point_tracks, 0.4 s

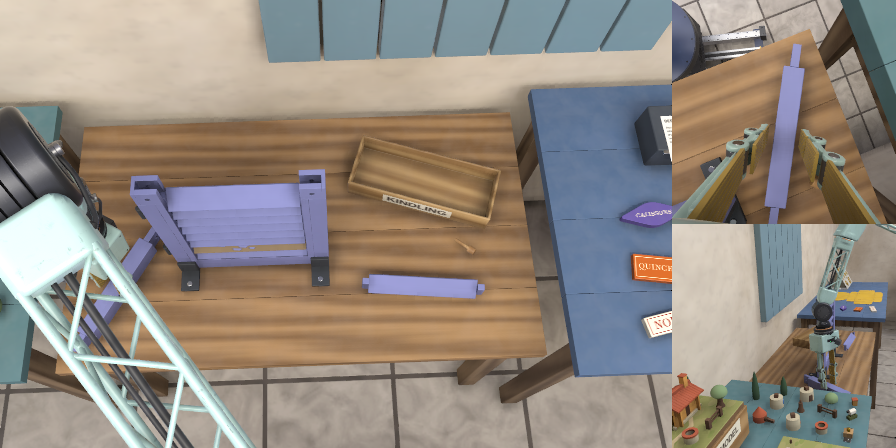R -475 128 1422, -6 46 88, -88 -43 17, 54. Camera 1428, 0 -37 -93
0: (98.0, 259.4, 1.316)
1: (126.9, 290.4, 1.415)
2: (98.4, 275.0, 1.428)

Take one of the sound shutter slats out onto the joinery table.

0: (85.8, 250.7, 1.214)
1: (110.7, 286.6, 1.309)
2: (96.0, 275.9, 1.321)
